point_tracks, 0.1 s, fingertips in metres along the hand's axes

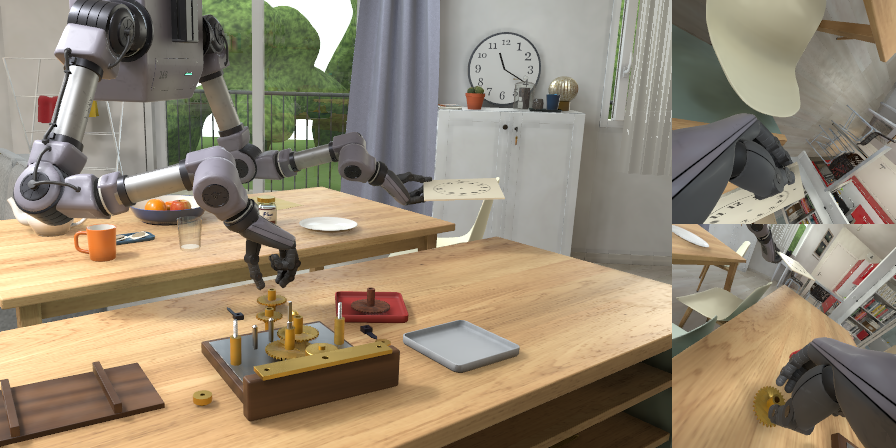R -121 104 1245, -1 96 28, 85 -14 50, 25, tips 15 27 125, 22 67 126, 5 67 126, -11 40 66, -27 37 59. L 244 -110 1787, 95 -25 20, -19 -94 -29, 0, tips 15 -40 124, 21 -52 125, 5 -53 125, -11 -54 121, -29 -53 108. Base. Camera 1301, 2 -97 -23
0: (268.6, 216.9, 1.211)
1: (258.8, 281.5, 1.233)
2: (280.8, 277.0, 1.256)
3 thumb: (0.015, 0.027, 0.125)
4 index: (0.022, 0.067, 0.126)
5 middle: (0.005, 0.067, 0.126)
6 ring: (-0.011, 0.040, 0.066)
7 little: (-0.027, 0.037, 0.059)
10: (384.8, 192.9, 1.764)
11: (426.3, 178.2, 1.784)
12: (427.4, 185.4, 1.790)
13 thumb: (0.015, -0.040, 0.124)
14 index: (0.021, -0.052, 0.125)
15 middle: (0.005, -0.053, 0.125)
16 ring: (-0.011, -0.054, 0.121)
17 little: (-0.029, -0.053, 0.108)
base: (0.000, 0.000, 0.000)

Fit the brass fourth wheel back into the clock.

0: (268.3, 217.6, 1.210)
1: (259.8, 282.1, 1.233)
2: (280.2, 277.7, 1.254)
3 thumb: (0.015, 0.029, 0.125)
4 index: (0.022, 0.064, 0.126)
5 middle: (0.005, 0.064, 0.126)
7 little: (-0.027, 0.038, 0.059)
10: (385.0, 192.8, 1.764)
11: (426.4, 178.0, 1.784)
12: (427.6, 185.2, 1.790)
13 thumb: (0.026, -0.089, 0.088)
14 index: (0.018, -0.023, 0.108)
15 middle: (0.005, -0.040, 0.118)
16 ring: (-0.011, -0.047, 0.118)
17 little: (-0.030, -0.051, 0.107)
